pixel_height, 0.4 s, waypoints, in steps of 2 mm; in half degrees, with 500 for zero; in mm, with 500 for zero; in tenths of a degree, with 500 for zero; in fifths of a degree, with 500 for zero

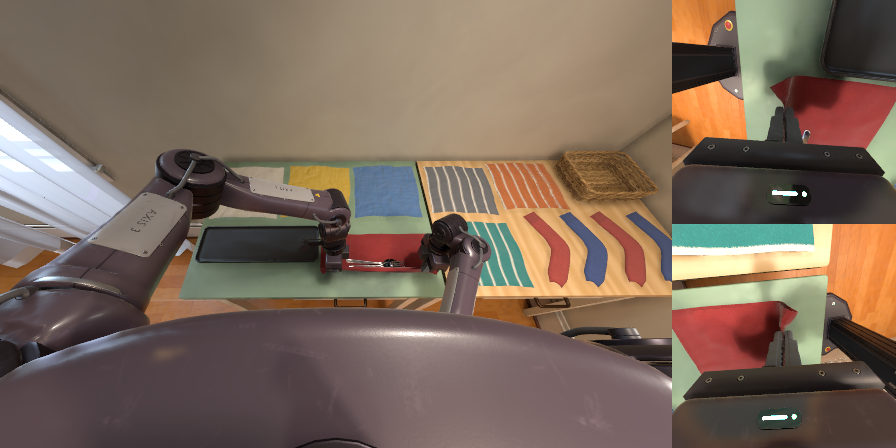R 298 726 243, -1 98 -19, 1 -19 -98, 3. L -6 724 243, 0 98 -19, 0 19 98, 2. Base. Head 0 60. Camera 1550, 0 87 49, 100 0 0

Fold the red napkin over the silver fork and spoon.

R423262414485500499499 L333262414485500501498 E500499
